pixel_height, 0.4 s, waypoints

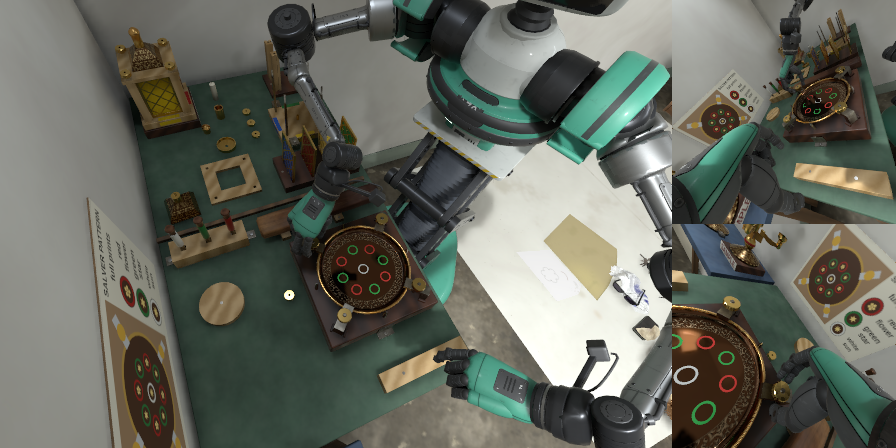R 1 705 357, 0 100 1, -61 1 -80, 37, tips 14 21 124, 24 72 125, 6 73 125, -10 40 61, -22 40 56. L 263 627 74, -16 98 9, 84 18 -51, 48, tips 15 -4 125, 15 -89 125, 6 -44 74, -9 -40 66, -21 -39 59. Base. Camera 805, 7 86 50, 100 -8 0

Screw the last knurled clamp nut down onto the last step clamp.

R312241101500472500498t501501500i500500500m500499500r500499504l500500503 L459372178500500500499t500500500i500500500m500500500r500500500l500500501 B500500500
